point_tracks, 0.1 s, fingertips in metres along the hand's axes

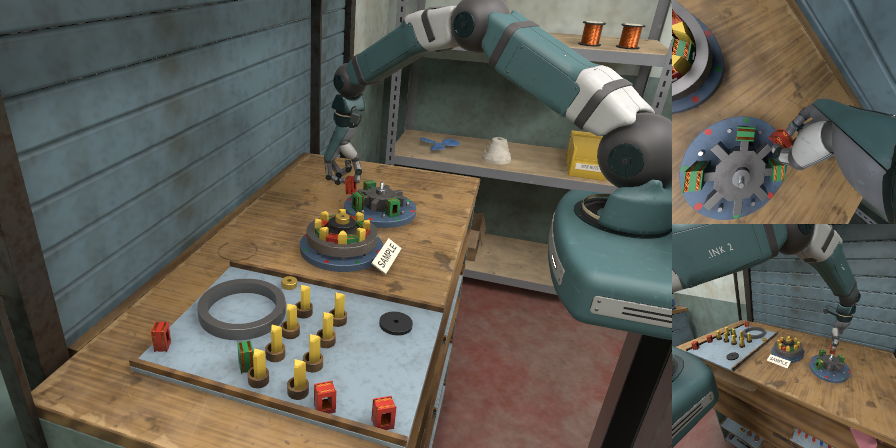R 47 -109 1300, 54 79 31, -82 40 41, 0, tips 18 43 120, 17 72 108, 6 43 75. Base. Camera 571, 3 -89 -46
0: (327.7, 137.1, 1.263)
1: (357.8, 176.6, 1.296)
2: (350.9, 180.1, 1.304)
3 thumb: (0.018, 0.043, 0.120)
4 index: (0.017, 0.072, 0.108)
5 middle: (0.006, 0.043, 0.075)
base: (0.000, 0.000, 0.000)

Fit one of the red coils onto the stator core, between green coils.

0: (327.5, 142.2, 1.267)
1: (357.5, 181.3, 1.301)
2: (350.7, 184.8, 1.309)
3 thumb: (0.018, 0.048, 0.119)
4 index: (0.017, 0.069, 0.108)
5 middle: (0.006, 0.044, 0.074)
